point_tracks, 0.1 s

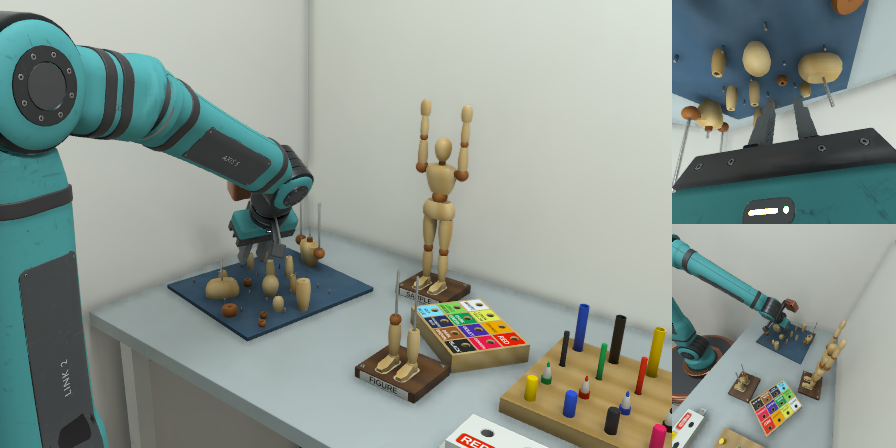R -158 58 1270, -31 61 73, -85 17 -50, 27. Camera 577, 2 -94 -34
0: (265.9, 214.7, 1.182)
1: (262.1, 251.4, 1.282)
2: (239.6, 256.2, 1.259)

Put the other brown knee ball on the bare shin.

0: (261.6, 223.1, 1.206)
1: (256.7, 258.3, 1.305)
2: (234.8, 263.3, 1.281)
